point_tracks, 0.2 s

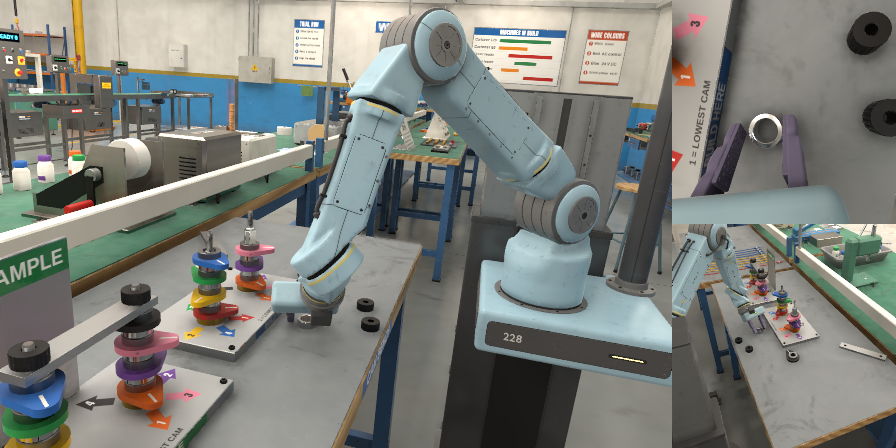R -29 156 858, -9 56 83, 100 5 8, 41. Camera 404, 6 -96 -27
0: (322.4, 282.5, 0.759)
1: (299.7, 314.5, 0.855)
2: (335.5, 315.7, 0.860)

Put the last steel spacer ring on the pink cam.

0: (322.5, 283.3, 0.759)
1: (304.8, 315.4, 0.856)
2: (330.4, 316.3, 0.860)
